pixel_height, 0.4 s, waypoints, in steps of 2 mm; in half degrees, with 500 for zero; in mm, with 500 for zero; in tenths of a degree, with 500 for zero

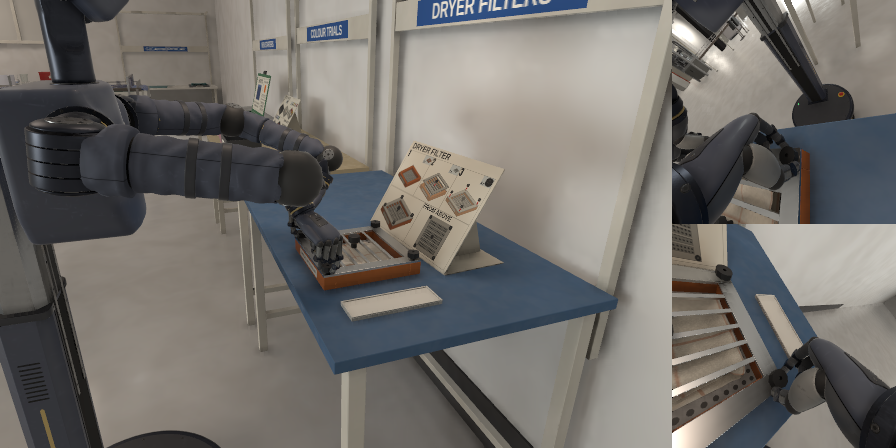R -21 470 949, 0 100 -1, 80 0 -60, 11, tips 16 28 124, 15 65 125, 7 45 62, -10 43 56, -22 42 51. L -96 469 1167, 1 100 0, 66 -1 75, 12, tips 21 -28 124, 17 -65 125, 7 -45 62, -10 -43 56, -22 -42 51. Base. Camera 1388, 0 36 93, 100 0 0

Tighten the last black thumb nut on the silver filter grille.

R326264460501504499489t511525490i504477491m500500500r499500501l500500501 L300231460500504500488t493474490i503527489m500500501r500500500l501501501 B500500500
